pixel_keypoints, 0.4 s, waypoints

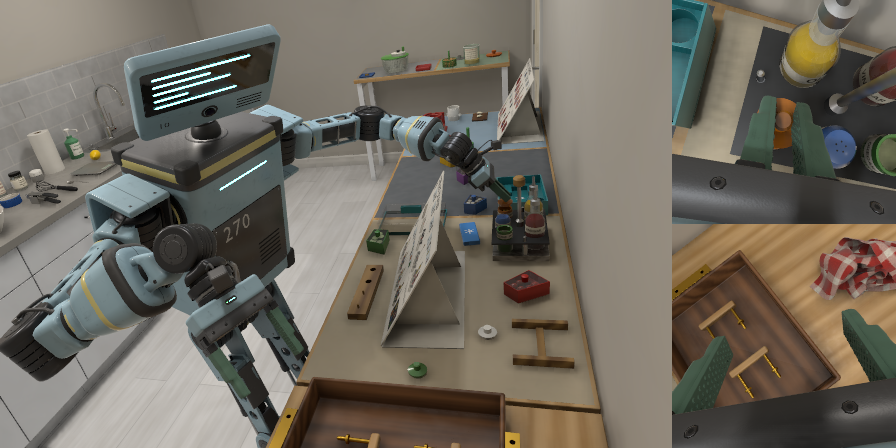R -94 201 716, 59 80 -8, -67 43 -60, 90. L 502 -85 1503, 74 65 16, -24 49 -84, 15. Base. Camera 1682, -17 -87 -45

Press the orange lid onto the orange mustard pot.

R385608500 L639418502666461504667455499 B500500500
